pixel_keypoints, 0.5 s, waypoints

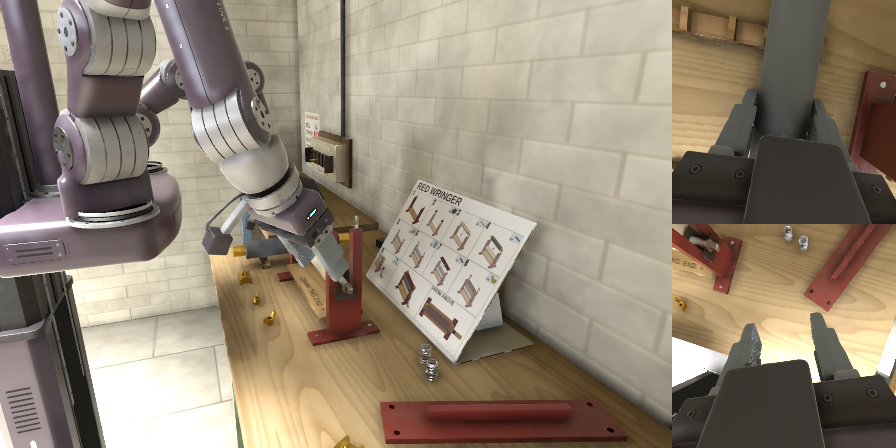R -20 50 574, 38 67 64, 71 22 -66, 52. L -121 56 1287, 46 78 42, 33 29 -90, 52. Base. Camera 499, -1 -95 -30

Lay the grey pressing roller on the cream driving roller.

R442461497466543498502566498 L452390434478446433481432426
